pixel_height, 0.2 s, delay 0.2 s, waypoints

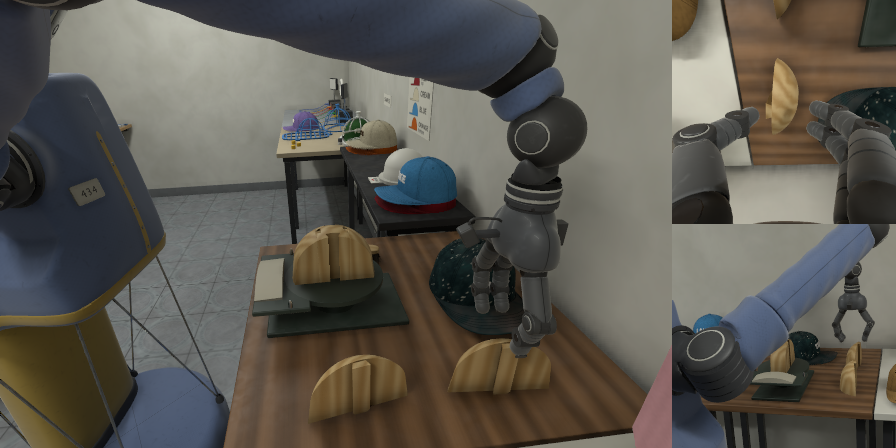R 231 348 403, 0 100 0, -1 0 100, 65, tips 0 -45 176, 15 43 178, -15 43 178. Base. Camera 469, -1 42 91, 100 3 0

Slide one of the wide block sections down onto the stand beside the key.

R502337088500499499501t500500500i500500500m500500500 B500500500
